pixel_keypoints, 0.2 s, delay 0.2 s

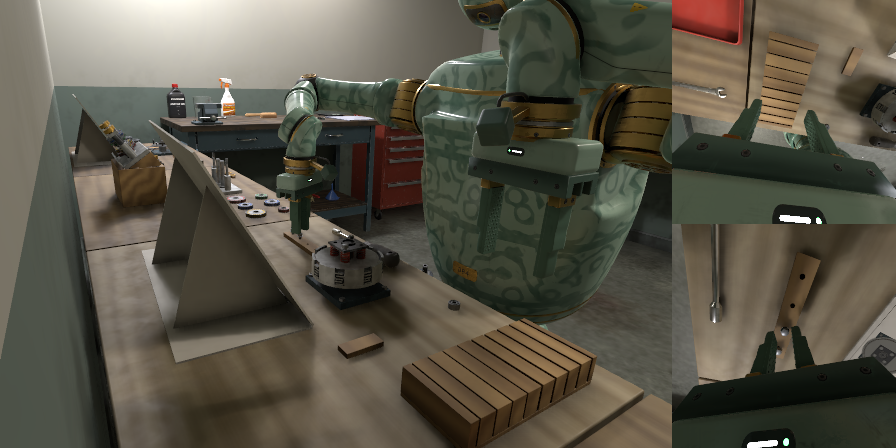R -79 5 954, -3 95 31, -48 26 -84, 22. L 186 30 452, -3 95 31, -52 -28 81, 60. Base. Camera 342, 2 -95 -31

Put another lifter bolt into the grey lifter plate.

R464428503469503503458511503 L696367499646523499711560499 B500500500
